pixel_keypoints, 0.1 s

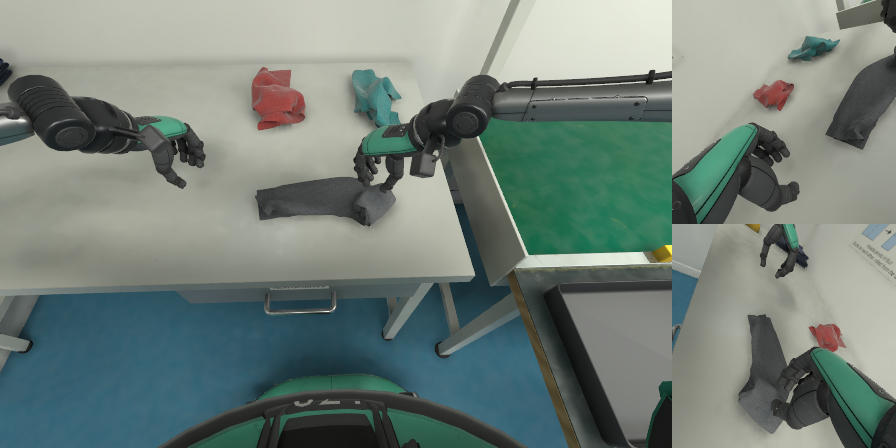R 74 -77 565, -1 54 84, -85 -44 28, 19, tips 15 30 125, 20 63 125, 4 64 125, -13 64 122, -28 66 109. L -268 -96 550, -1 54 84, -29 80 -52, 36, tips 15 -21 124, 21 -72 125, 4 -73 125, -12 -73 122, -28 -75 109. Base. Head -3 52. Camera 1308, 0 -54 -84

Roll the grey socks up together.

R552368509552451507527430513t500490500i501510500m500510500r500509500l500510500 L320337500343439497362403503t500501500i500500500m500501500r500500500l500500500 B500500500 E500500
